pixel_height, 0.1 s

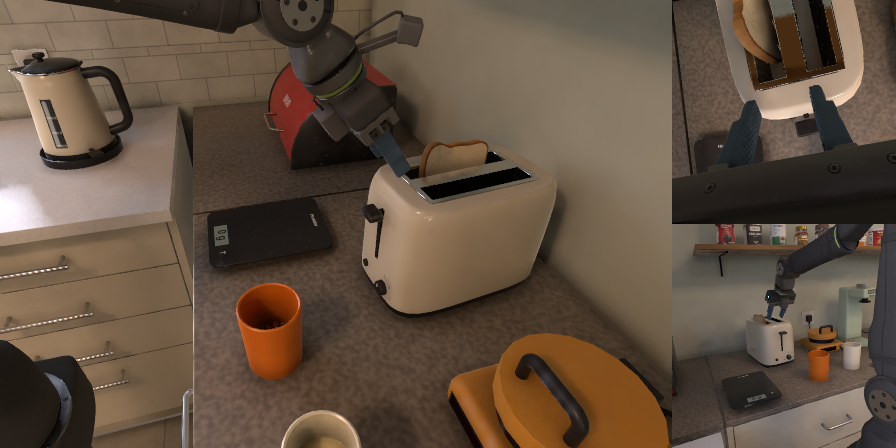R 72 240 476, 52 83 21, 37 0 -93, 49. Camera 471, 0 59 80, 100 -1 0

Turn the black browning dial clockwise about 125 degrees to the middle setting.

R362170222496499495503
